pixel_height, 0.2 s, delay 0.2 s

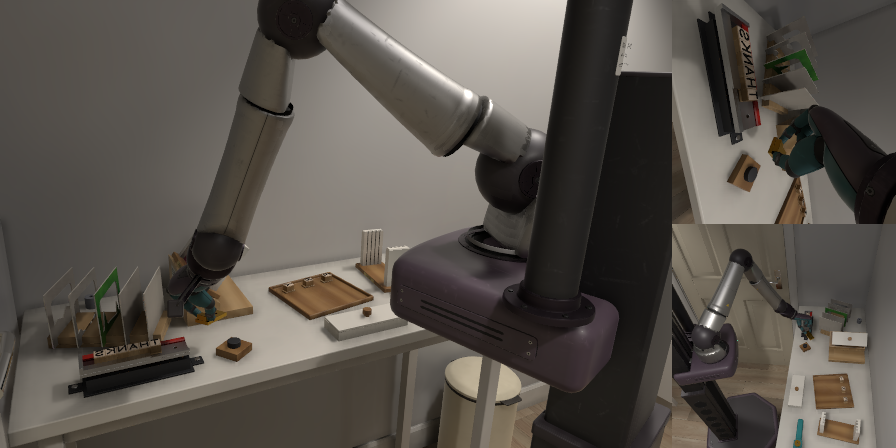R -233 443 852, 22 86 47, -90 -1 43, 7, tips 15 31 124, 16 61 125, 6 45 62, -11 42 56, -22 42 51. Base. Camera 533, 1 29 96, 100 -4 0

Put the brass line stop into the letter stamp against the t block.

R176319091500551500493t504533485i506469484m500500500r500500500l500500500 B500500500
